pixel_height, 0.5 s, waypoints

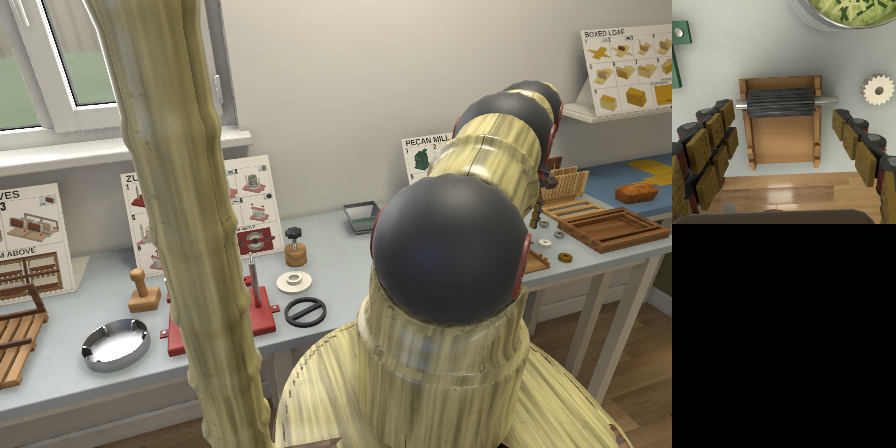R 500 594 1040, 0 100 0, 95 0 30, 86. Base. Camera 690, -2 48 88, 100 4 0

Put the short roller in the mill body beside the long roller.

R515237055501500499500 B500500500
